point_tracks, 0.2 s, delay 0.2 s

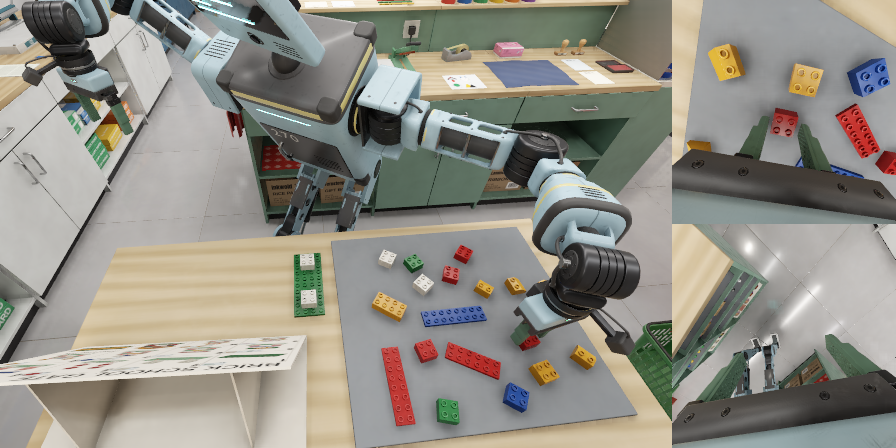R -536 -242 773, 0 68 73, -87 -36 33, 110. L 364 207 612, -2 68 73, -96 20 -21, 41. Base. Camera 625, 0 -68 -73
0: (80.4, 69.1, 0.685)
1: (127.5, 128.2, 0.751)
2: (92.0, 114.2, 0.794)
10: (562.1, 300.7, 0.524)
11: (514.7, 337.3, 0.606)
12: (541.9, 328.5, 0.619)
base: (0.000, 0.000, 0.000)

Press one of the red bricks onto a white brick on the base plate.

0: (80.4, 69.1, 0.685)
1: (127.4, 128.2, 0.751)
2: (91.9, 114.2, 0.794)
10: (558.0, 304.5, 0.534)
11: (511.8, 340.1, 0.615)
12: (538.7, 331.3, 0.628)
